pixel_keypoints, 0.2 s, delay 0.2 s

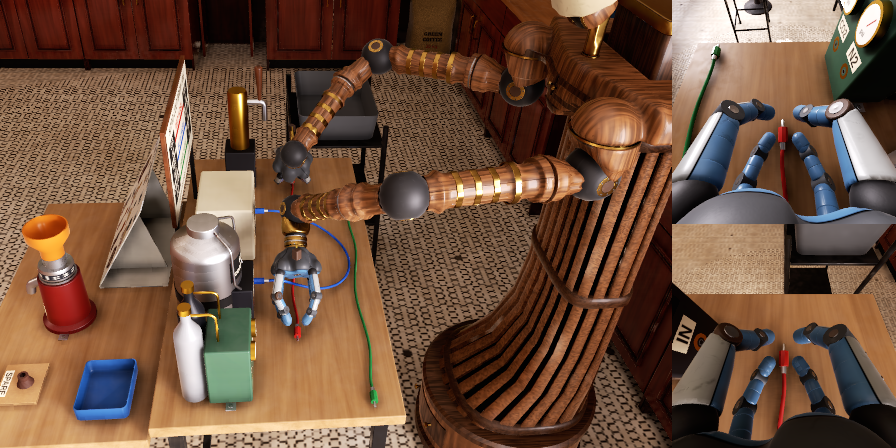R -151 -193 2201, -9 6 99, 72 69 2, 44, tips 0 -32 179, 32 -1 179, 0 32 179, -32 0 179. L -99 237 1621, 3 97 -23, -65 -16 -74, 44, tips 0 32 179, 32 0 179, 0 -32 179, -32 0 179. Base. Camera 1216, 4 -80 -59

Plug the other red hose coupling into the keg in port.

R456418508449417508462436508t500500500i500500500m500500500r500500500 L459581511450649510470651513t500499500i500500500m500500500r500500500 B500500500
